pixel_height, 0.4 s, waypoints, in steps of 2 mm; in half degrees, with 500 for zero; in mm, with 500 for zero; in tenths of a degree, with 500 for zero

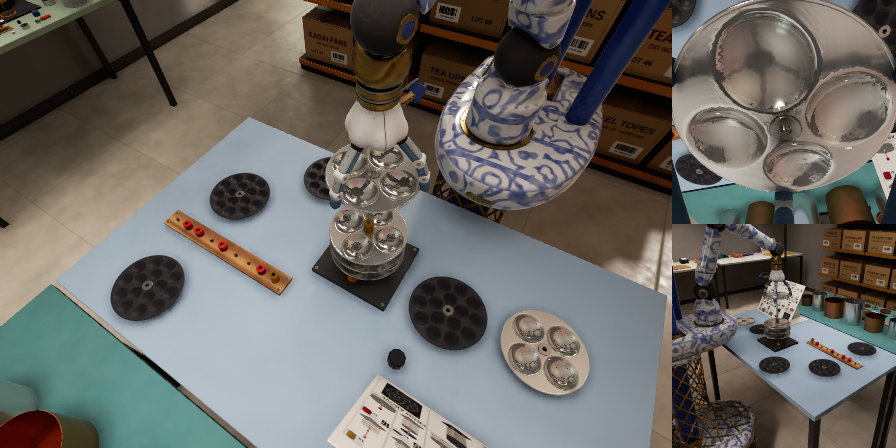R 49 438 411, 1 100 1, 22 1 -97, 142, tips 0 -85 144, 75 43 143, -74 42 143. Base. Camera 1515, -2 82 58, 100 3 0

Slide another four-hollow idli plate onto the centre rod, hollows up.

R370192515498500499498t500505502i491495504m508496503 B500500500
